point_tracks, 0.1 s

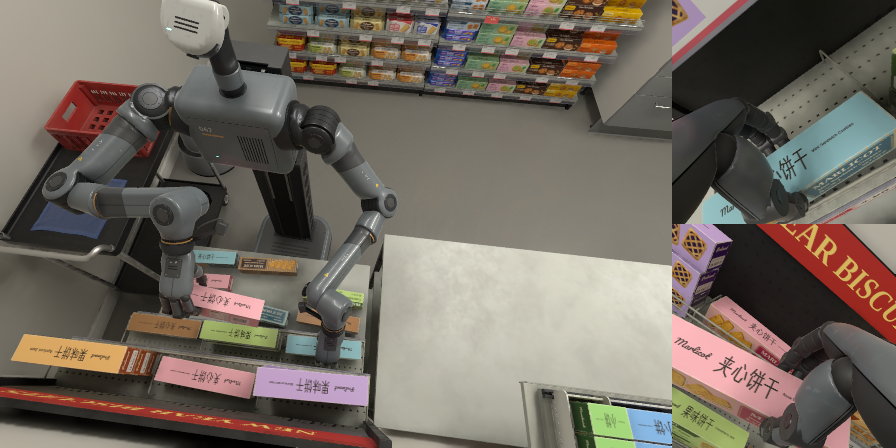R -319 169 748, -1 56 83, -12 82 -56, 46, tips 16 14 123, 26 76 125, 6 76 124, -15 77 121. L -38 372 977, -6 32 94, 10 -94 33, 46, tips 17 -15 123, 26 -77 124, 6 -77 125, -15 -77 121. Base. Camera 1254, 1 -45 -89
0: (175.9, 273.9, 0.649)
1: (201.4, 283.3, 0.766)
2: (191.1, 310.3, 0.730)
3: (0.016, 0.014, 0.123)
4: (0.026, 0.076, 0.125)
5: (0.006, 0.076, 0.124)
6: (-0.015, 0.077, 0.121)
10: (323.3, 348.4, 0.863)
11: (323.6, 335.2, 0.987)
12: (321.2, 358.6, 0.966)
13: (0.017, -0.015, 0.123)
14: (0.026, -0.077, 0.124)
15: (0.006, -0.077, 0.125)
16: (-0.015, -0.077, 0.121)
base: (0.000, 0.000, 0.000)

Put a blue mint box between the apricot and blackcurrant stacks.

0: (187.6, 277.7, 0.660)
1: (210.9, 288.9, 0.774)
2: (202.7, 309.6, 0.746)
3: (0.018, 0.030, 0.121)
4: (0.025, 0.067, 0.123)
5: (0.006, 0.070, 0.123)
6: (-0.015, 0.075, 0.120)
10: (323.4, 343.6, 0.829)
11: (323.6, 333.9, 0.951)
12: (321.7, 352.6, 0.933)
13: (0.017, -0.030, 0.121)
14: (0.025, -0.069, 0.123)
15: (0.006, -0.071, 0.123)
16: (-0.015, -0.075, 0.120)
